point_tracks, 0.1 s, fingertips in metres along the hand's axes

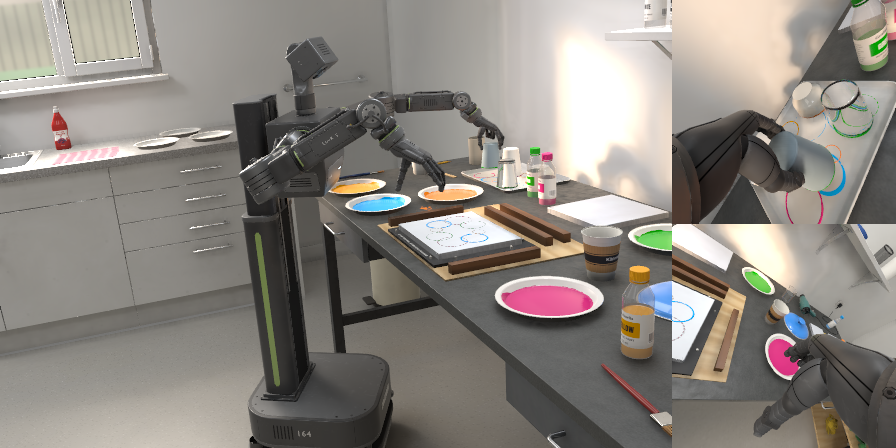R 193 -86 1570, 9 95 29, 97 -2 -25, 81, tips 13 -10 103, 18 89 104, 3 90 105, -11 90 102, -24 88 86. L 569 -287 2529, 9 95 30, -99 5 16, 50, tips 14 -12 104, 20 -76 107, 5 -74 105, -8 -34 49, -18 -33 44. Base. Camera 645, -9 -95 -29
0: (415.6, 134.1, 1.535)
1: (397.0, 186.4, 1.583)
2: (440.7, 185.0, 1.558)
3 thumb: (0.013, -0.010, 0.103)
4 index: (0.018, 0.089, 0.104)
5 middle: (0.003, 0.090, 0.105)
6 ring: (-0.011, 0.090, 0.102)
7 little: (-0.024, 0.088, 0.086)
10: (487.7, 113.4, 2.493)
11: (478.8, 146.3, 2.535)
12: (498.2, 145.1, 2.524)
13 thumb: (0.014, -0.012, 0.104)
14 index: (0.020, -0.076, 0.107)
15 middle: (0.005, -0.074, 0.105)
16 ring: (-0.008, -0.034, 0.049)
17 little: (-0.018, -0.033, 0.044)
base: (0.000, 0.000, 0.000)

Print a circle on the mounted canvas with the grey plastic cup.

0: (415.7, 134.2, 1.535)
1: (397.1, 186.5, 1.582)
2: (440.8, 185.1, 1.558)
10: (488.7, 96.9, 2.477)
11: (481.9, 130.2, 2.517)
12: (497.2, 129.0, 2.510)
13 thumb: (0.013, -0.027, 0.102)
14 index: (0.019, -0.075, 0.107)
15 middle: (0.005, -0.061, 0.103)
16 ring: (-0.008, -0.035, 0.048)
17 little: (-0.018, -0.034, 0.043)
